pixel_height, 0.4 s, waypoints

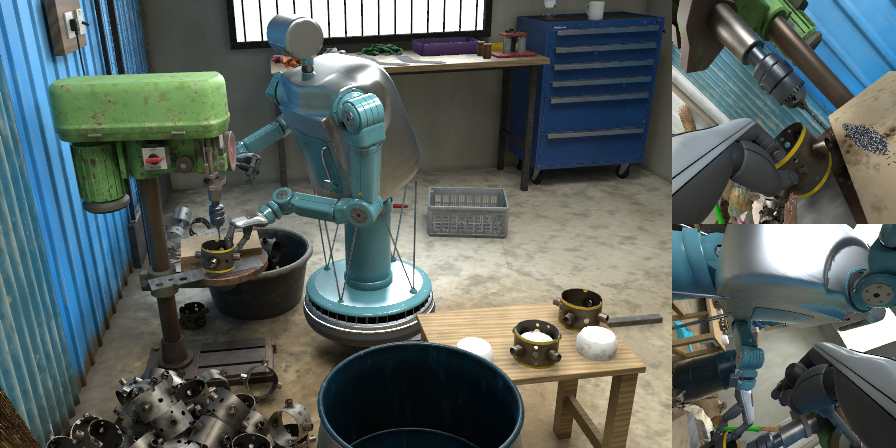R -318 690 2091, -3 51 -86, 60 -68 -42, 0, tips 12 52 120, 19 46 124, 2 49 127. L -354 835 1842, -40 88 -25, 75 47 46, 0, tips 15 -38 124, 21 -51 125, 4 -56 125. Base. Camera 897, -1 38 92, 100 4 0

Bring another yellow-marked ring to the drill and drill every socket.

R250177210500499499500t504505499i501490495m503491494 L232247064500500501501t503483494i498510497m501505498 B500501500
